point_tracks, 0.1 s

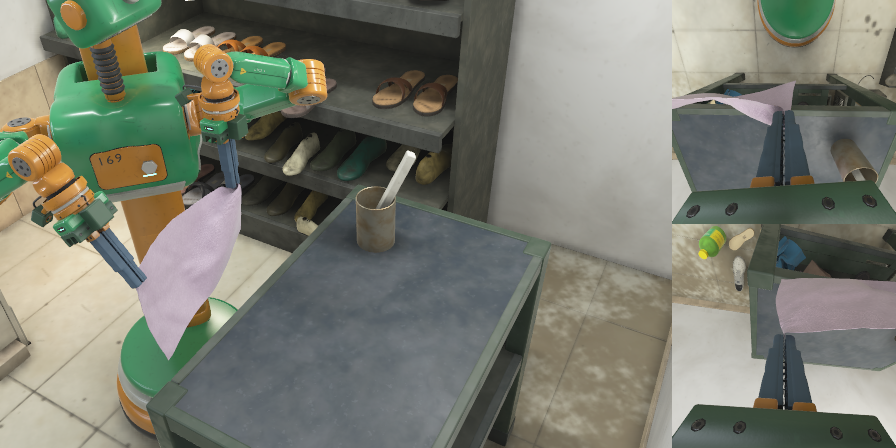R -311 84 1007, 52 78 35, 42 -59 69, 1. L -193 -82 1212, 4 80 59, 43 -55 72, 2. Camera 877, -4 -79 -62
0: (83.6, 216.2, 0.965)
1: (129.9, 281.4, 1.000)
2: (138.7, 272.5, 1.014)
10: (221.8, 121.0, 1.141)
11: (234.3, 175.9, 1.220)
12: (228.1, 181.7, 1.205)

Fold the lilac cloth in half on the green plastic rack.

0: (100.1, 232.0, 0.977)
1: (147.7, 295.7, 1.004)
2: (155.8, 287.3, 1.018)
10: (235.4, 133.4, 1.144)
11: (246.3, 187.5, 1.222)
12: (240.8, 193.0, 1.208)
